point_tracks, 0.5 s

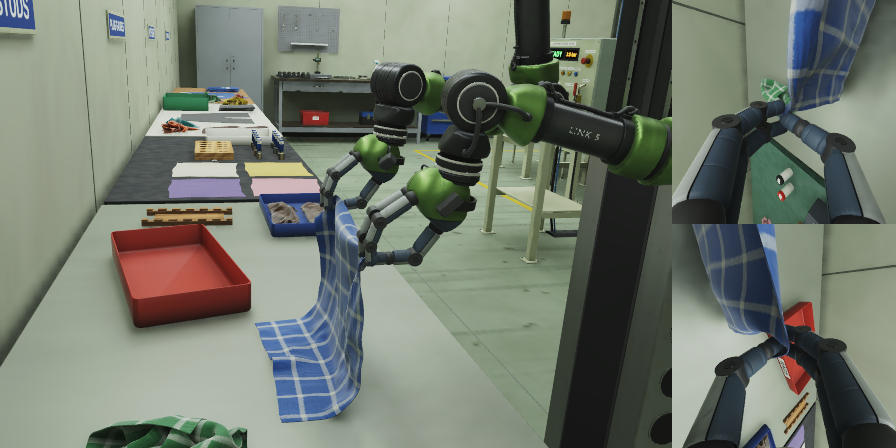R -9 -38 1039, -72 69 1, -65 -68 -35, 0, tips 0 -7 145, 12 2 146, -12 3 148. L 49 42 777, -74 66 11, 65 68 35, 0, tips 0 4 142, 12 -7 145, -12 -1 143. Base. Camera 1316, 4 -96 -29
0: (378.9, 154.3, 1.038)
1: (333.3, 205.2, 1.042)
2: (325.9, 197.4, 1.035)
3: (0.000, -0.007, 0.145)
4: (0.012, 0.002, 0.146)
5: (-0.012, 0.003, 0.148)
10: (441.5, 194.3, 0.764)
11: (376.7, 259.6, 0.780)
12: (367.2, 249.6, 0.773)
13: (0.000, 0.004, 0.142)
14: (0.012, -0.007, 0.145)
15: (-0.012, -0.001, 0.143)
base: (0.000, 0.000, 0.000)

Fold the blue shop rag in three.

0: (402.5, 175.4, 1.058)
1: (364.1, 230.2, 1.068)
2: (356.1, 223.8, 1.062)
3: (0.000, 0.016, 0.132)
4: (0.012, -0.015, 0.137)
5: (-0.012, -0.017, 0.137)
10: (472.0, 221.7, 0.784)
11: (416.3, 290.8, 0.806)
12: (406.2, 282.9, 0.799)
13: (0.000, -0.009, 0.135)
14: (0.012, 0.007, 0.139)
15: (-0.012, 0.007, 0.139)
